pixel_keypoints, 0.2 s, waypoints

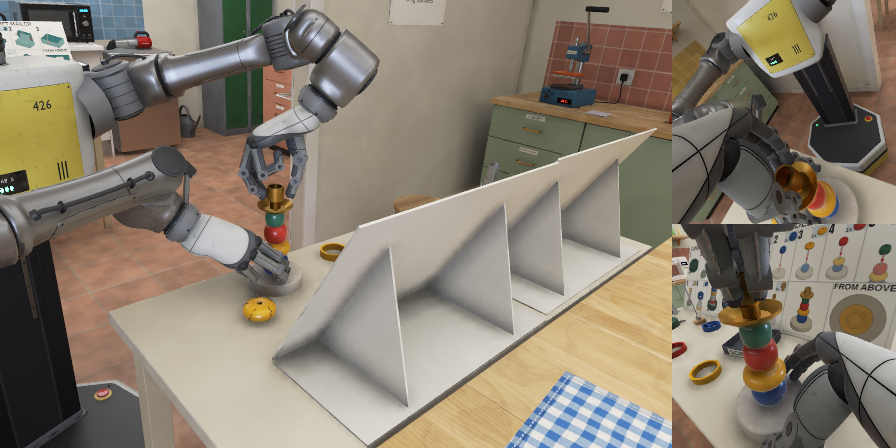R -133 71 895, 30 49 82, 86 22 -45, 77, tips 11 4 134, 26 98 136, 7 98 135, -11 44 71. L -102 -58 853, -6 91 41, 100 2 9, 30, tips 14 -25 134, 26 -72 135, 7 -70 135, -11 -46 61. Base. Camera 473, 5 -91 -40

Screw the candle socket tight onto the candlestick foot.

R392516502401552503447577501t499499500i500500500m495505501 L440339501454443513424450486t500500500i500496500m500492499r500502508 B500500500
